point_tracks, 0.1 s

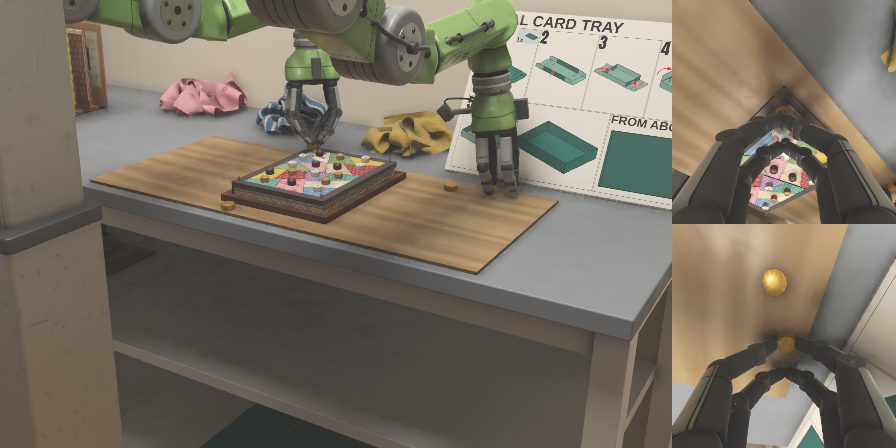R 267 -66 1408, 15 94 31, 31 -35 89, 19, tips 18 -15 147, 18 20 147, -18 7 146, -18 -6 146. L -37 -155 1520, 3 97 23, 98 -8 19, 0, tips 18 5 147, 18 -9 147, -18 -6 148, -18 7 147. Base. Camera 476, 0 -93 -37
0: (493.1, 109.2, 1.370)
1: (498.3, 185.6, 1.391)
2: (501.7, 178.3, 1.425)
3: (0.018, -0.015, 0.147)
4: (0.018, 0.020, 0.147)
5: (-0.018, 0.007, 0.146)
6: (-0.018, -0.006, 0.146)
10: (310.8, 64.4, 1.492)
11: (319.2, 133.8, 1.522)
12: (308.0, 134.5, 1.518)
13: (0.018, 0.005, 0.147)
14: (0.018, -0.009, 0.147)
15: (-0.018, -0.006, 0.148)
16: (-0.018, 0.007, 0.147)
base: (0.000, 0.000, 0.000)

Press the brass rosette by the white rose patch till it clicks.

0: (493.3, 109.5, 1.371)
1: (499.1, 184.4, 1.398)
2: (501.2, 179.9, 1.419)
3: (0.018, -0.012, 0.145)
4: (0.018, 0.016, 0.146)
5: (-0.018, 0.005, 0.145)
6: (-0.018, -0.004, 0.145)
10: (310.8, 71.8, 1.496)
11: (319.0, 141.0, 1.525)
12: (307.7, 141.7, 1.521)
13: (0.019, -0.014, 0.136)
14: (0.018, 0.017, 0.132)
15: (-0.018, 0.021, 0.131)
16: (-0.018, -0.021, 0.130)
